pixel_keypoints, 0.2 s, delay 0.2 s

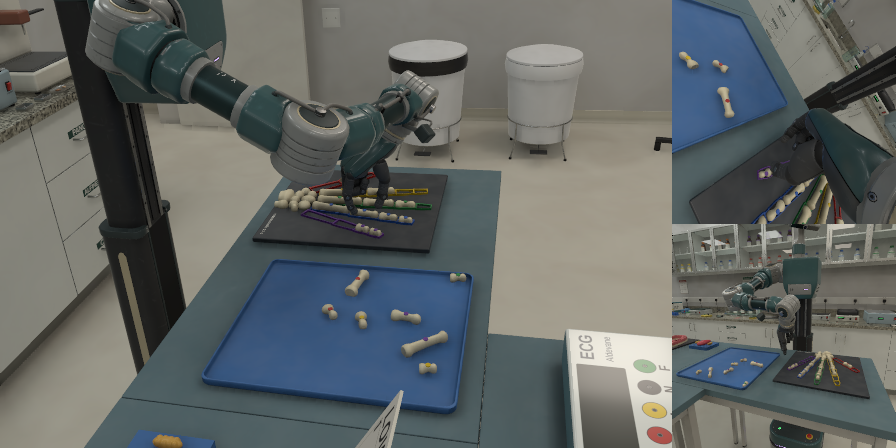R 57 -36 1317, 8 84 54, -96 21 -20, 20, tips 15 23 124, 15 71 126, 6 44 74, -10 41 66, -22 39 59. Base. Camera 687, -6 -88 -47

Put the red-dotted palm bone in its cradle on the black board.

R520409437537501429512499444t500500500i499500500m500500499r500500500l500500499 B500500500
